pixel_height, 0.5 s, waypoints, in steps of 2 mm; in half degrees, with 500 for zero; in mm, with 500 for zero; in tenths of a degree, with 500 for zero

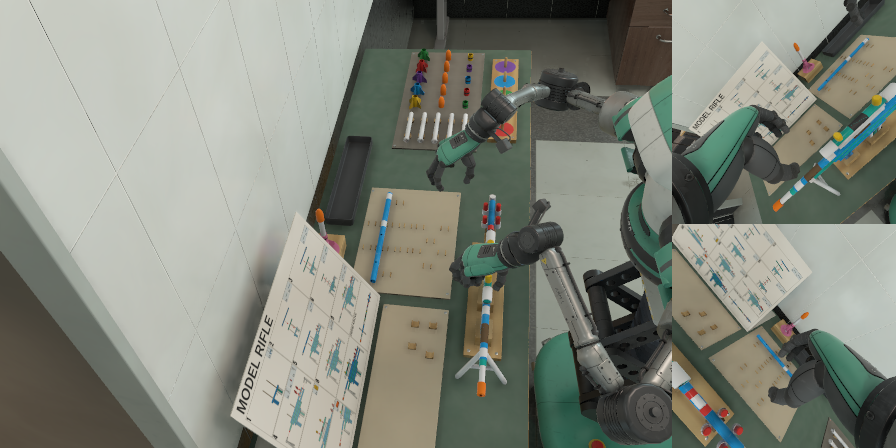R 151 1131 1136, 0 100 0, -99 0 -14, 51, tips 15 14 124, 24 78 126, 6 81 125, -10 40 66, -21 39 60. L 169 1110 819, 0 100 0, 91 0 -42, 51, tips 15 -14 124, 24 -78 126, 6 -81 125, -10 -40 66, -21 -39 60. Base. Camera 2188, -9 74 67, 99 12 0

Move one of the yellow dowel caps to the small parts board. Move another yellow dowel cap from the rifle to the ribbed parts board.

R474208527499469500481t500513499i500491499m500488499r500500500l500500500 L486270532501536500481t500487499i500509499m500512499r500500500l500500500 B500500500
